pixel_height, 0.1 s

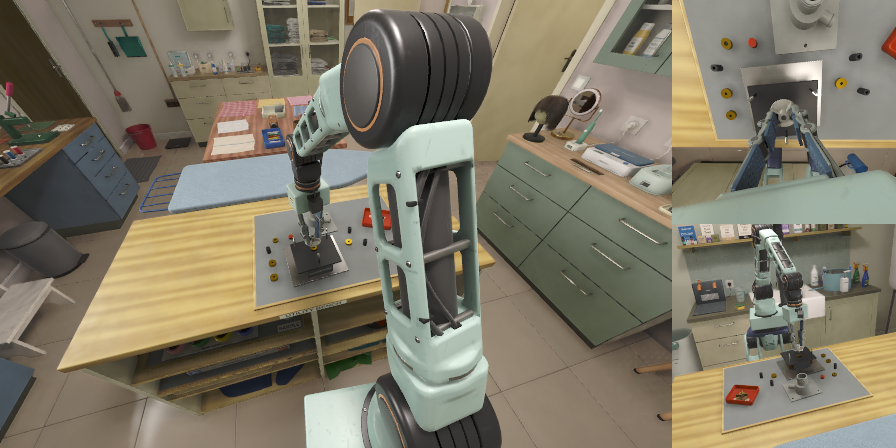R -71 517 490, -1 100 0, 87 0 50, 26. Base. Camera 649, 0 69 72, 100 0 0

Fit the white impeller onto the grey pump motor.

R312236124500501500492
